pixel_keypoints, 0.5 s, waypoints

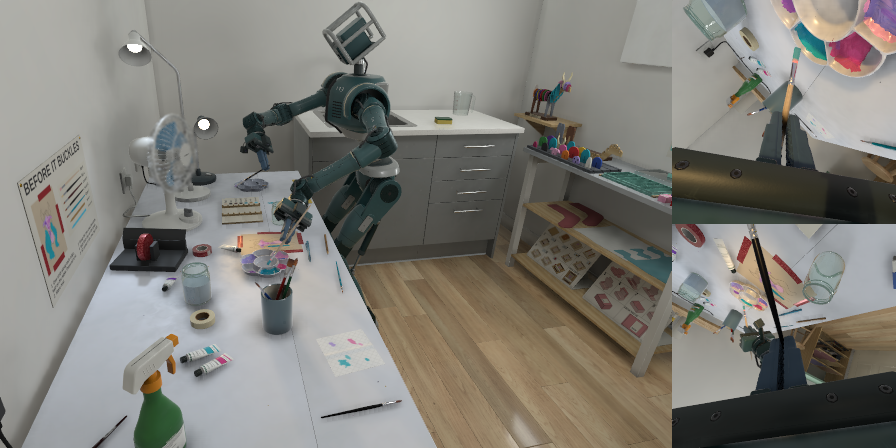R -262 -213 1598, 29 88 -38, 47 21 86, 3. L -148 42 1276, -18 73 -66, 79 51 35, 7. Base. Camera 685, 3 -91 -42

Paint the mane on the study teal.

R421374500428412503430414497 L458492502451538501445533504 B500500500
